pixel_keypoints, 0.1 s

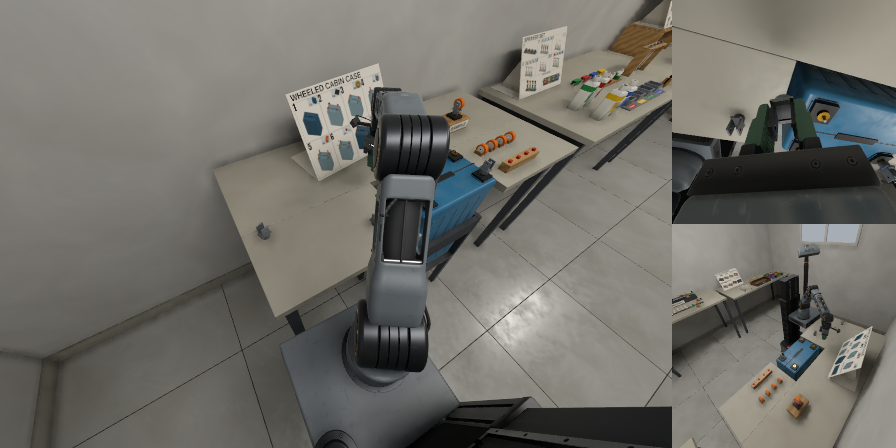R 130 -203 774, 0 61 79, 56 -65 51, 27. Base. Head -27 52. Camera 609, 0 -62 -79

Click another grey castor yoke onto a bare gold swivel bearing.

R560352506550405516554402496 B500500500 E501500
